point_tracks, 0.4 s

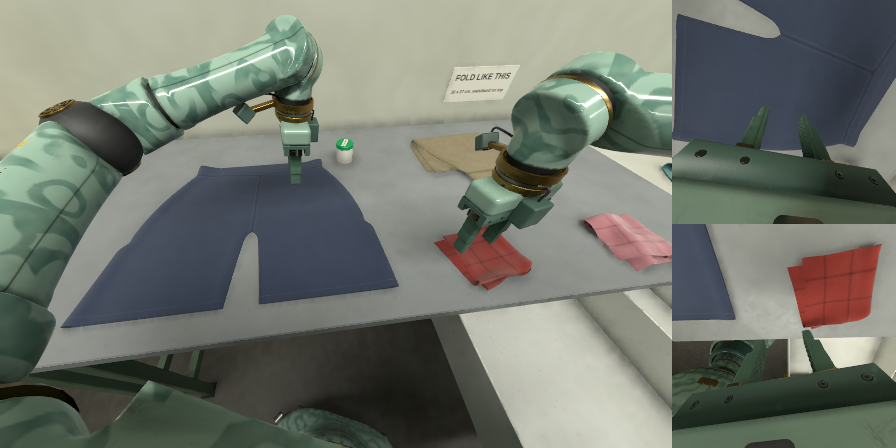R 237 26 378, 1 68 73, 94 -25 22, 51. L -91 -115 492, -12 66 74, -23 -75 62, 42. Base. Head 14 49. Camera 1275, 0 -66 -75
0: (517.1, 180.2, 0.290)
1: (458.4, 244.3, 0.370)
2: (492.3, 233.2, 0.386)
10: (292.5, 115.0, 0.403)
11: (291.8, 162.3, 0.511)
12: (295.0, 179.3, 0.473)
base: (0.000, 0.000, 0.000)
head: (0.249, 0.849)

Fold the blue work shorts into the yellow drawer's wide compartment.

0: (490.0, 181.7, 0.298)
1: (438.3, 244.5, 0.378)
2: (473.4, 234.9, 0.391)
10: (304.5, 111.8, 0.438)
11: (301.5, 154.0, 0.550)
12: (298.2, 171.1, 0.509)
head: (0.247, 0.849)
